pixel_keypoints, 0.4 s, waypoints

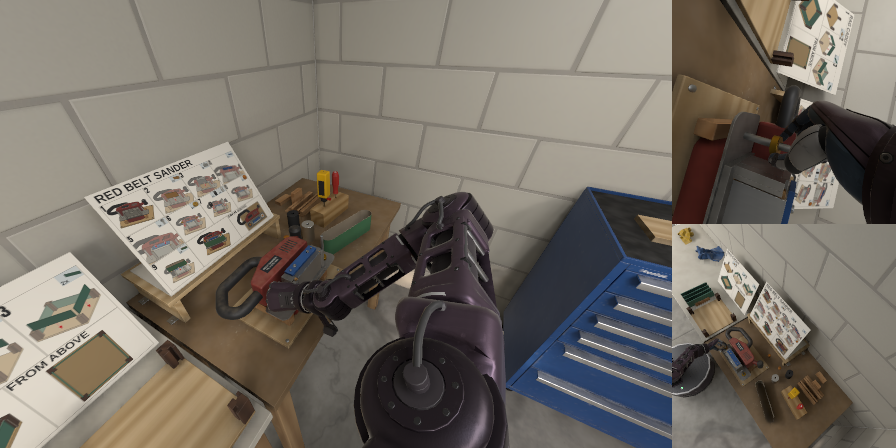R -139 178 641, -24 2 97, -96 15 -24, 11, tips 12 23 105, 12 57 105, 5 37 54, -8 36 48, -18 34 44. Base. Head -58 37. Camera 659, 0 -80 -60

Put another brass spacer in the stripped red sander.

R449648545450617534442620538t500502500i501496499m500500503r500499503l501499502 B500500500
